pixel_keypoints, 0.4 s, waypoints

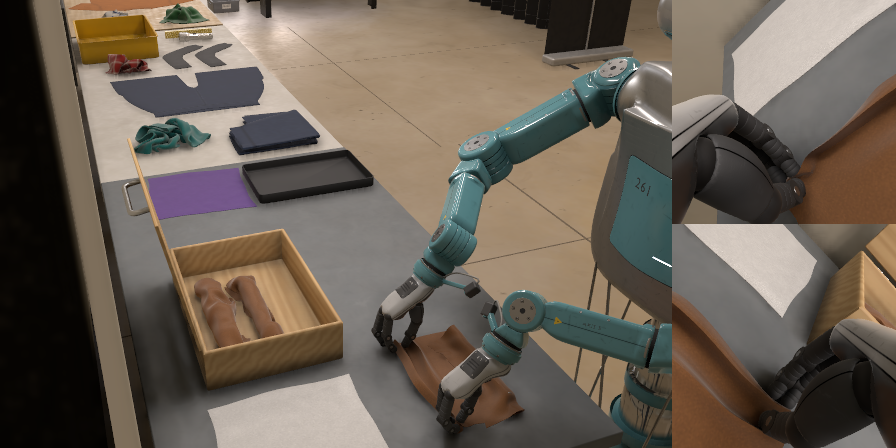R 122 229 1386, 0 88 48, -95 15 -29, 12, tips 15 35 124, 21 61 125, 4 63 125. L 205 328 1209, 0 87 49, 87 -24 44, 2, tips 16 -42 121, 21 -57 123, 4 -60 124. Base. Camera 1736, 0 -87 -48

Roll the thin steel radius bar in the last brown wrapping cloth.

R565599501566674500557678502t500509497i500493498m500497498 L627706501624787500617792502t500496499i500503500m500502500 B500500500
